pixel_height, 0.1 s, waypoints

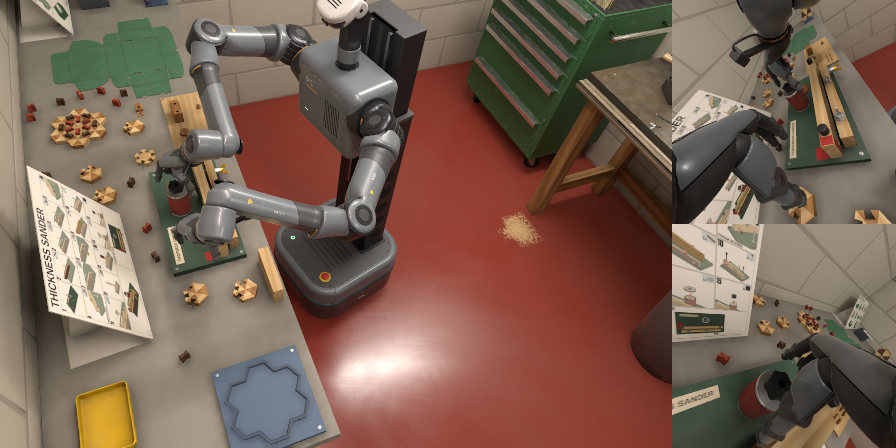R -356 1105 949, -2 100 -1, -87 -2 49, 69, tips 17 -13 122, 29 102 125, 6 44 74, -13 40 67. L -245 1075 732, 0 100 1, 72 1 -69, 76, tips 16 0 124, 28 -92 125, 6 -93 125, -17 -93 121. Base. Camera 1230, 6 80 60, 100 -8 0

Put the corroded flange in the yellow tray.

R174178140500500500480t500517500i499490500m500500500r500500500 L203243155500500500501t500500500i500499500r500500500 B500500500
